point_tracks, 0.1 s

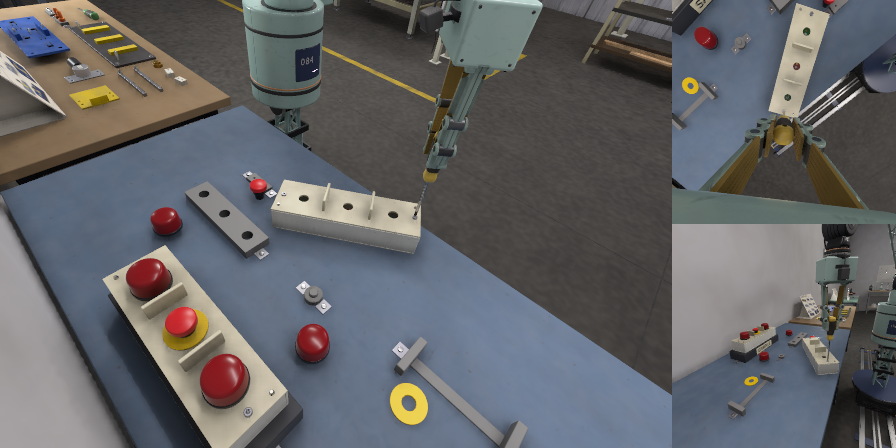R 180 -133 589, -8 67 74, 5 -74 68, 30. Base. Camera 569, 8 -67 -74
0: (460.6, 81.4, 0.500)
1: (438.8, 156.7, 0.572)
2: (434.2, 140.1, 0.606)
base: (0.000, 0.000, 0.000)

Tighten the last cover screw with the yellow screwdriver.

0: (460.9, 82.3, 0.500)
1: (442.3, 155.7, 0.576)
2: (431.3, 142.4, 0.602)
